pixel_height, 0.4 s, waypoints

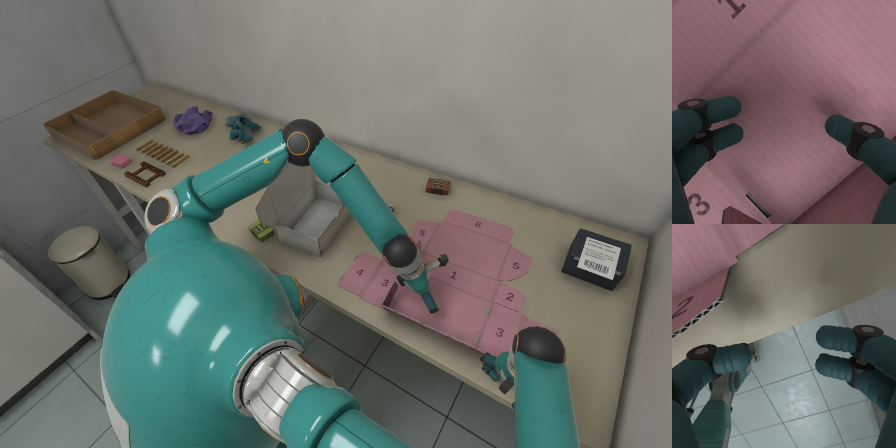R 275 817 288, 5 99 9, 56 5 -83, 44, tips 0 -31 130, 12 29 130, -12 30 131. L 158 824 537, 35 93 14, 21 6 -97, 60, tips 0 39 138, 12 -38 139, -12 -38 139. Base. Camera 855, -7 71 70, 100 10 0

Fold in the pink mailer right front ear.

R506391037500500500499t500500500i500500500m500500500 L427293030500500500499t500500500i500500500m500500500 B500500500
